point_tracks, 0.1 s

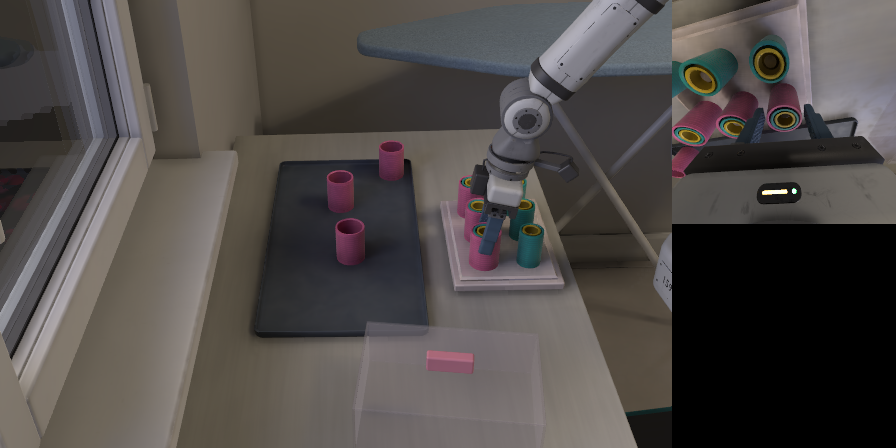R 236 16 1264, -14 80 58, -13 57 -81, 56. Camera 821, -4 -82 -57
0: (505.3, 169.5, 1.194)
1: (484.5, 219.7, 1.295)
2: (485.5, 247.9, 1.233)

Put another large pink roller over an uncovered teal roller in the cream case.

0: (506.6, 162.4, 1.186)
1: (485.5, 212.6, 1.289)
2: (486.6, 242.5, 1.223)
